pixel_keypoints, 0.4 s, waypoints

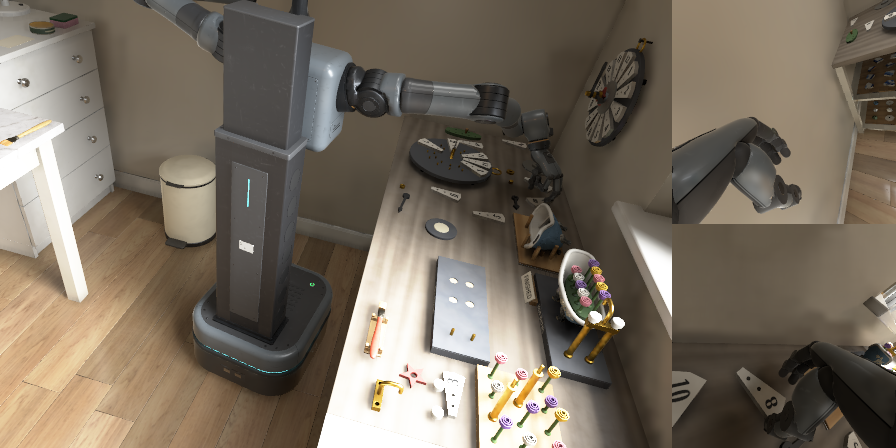R 653 -104 1502, -14 79 59, 49 58 -65, 55, tips 17 11 124, 27 82 125, 6 83 125, -13 40 67. L -276 -669 1776, -14 78 61, -77 30 -56, 40, tips 17 -18 124, 26 -75 125, 6 -75 125, -13 -40 67. Base. Camera 1530, 15 -79 -60

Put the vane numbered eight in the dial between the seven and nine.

R714415515688453516708474512t500500500i500500500m500500500r500500499 L428185500419236498434234502t500500500i500500500m500500500r500499500 B500500500
